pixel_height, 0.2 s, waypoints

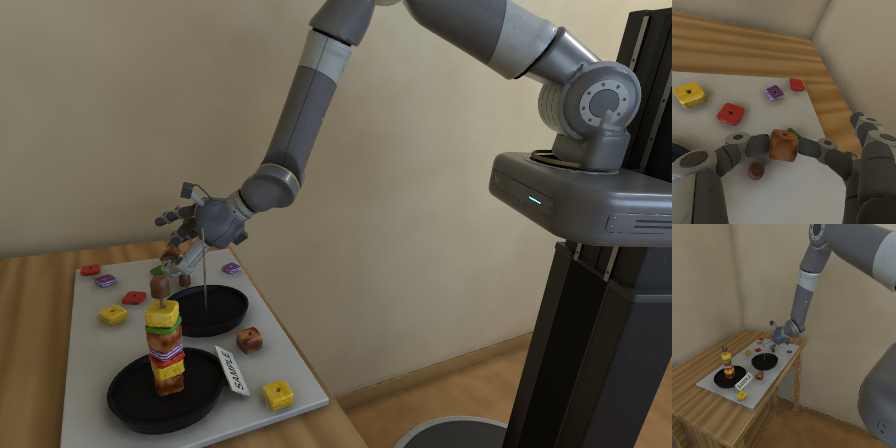R -313 379 774, -79 62 -1, -20 -25 95, 29, tips 0 -28 158, 30 95 176, 0 24 159, -30 95 176. Base. Camera 443, 2 35 94, 100 -7 0

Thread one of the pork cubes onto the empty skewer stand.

R182253059492489515485t500505498i500500500m500493497r500500500 B500500500
